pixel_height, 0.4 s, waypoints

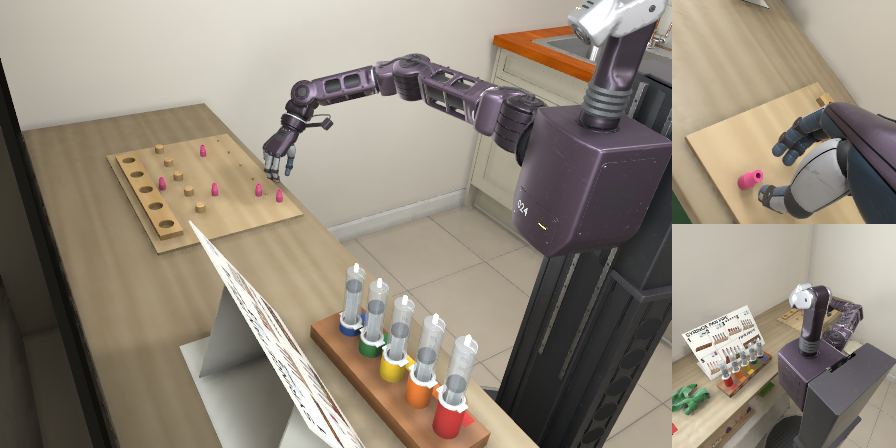R -94 684 1211, -1 100 -1, -62 -1 -78, 27, tips 13 20 104, 20 60 105, 5 59 105, -8 34 55, -18 33 50. Base. Camera 765, 3 56 83, 100 -6 0

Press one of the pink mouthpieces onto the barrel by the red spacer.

R279188043500501500497t500502500i500498500m500497499r500500501l500500500 B500500500
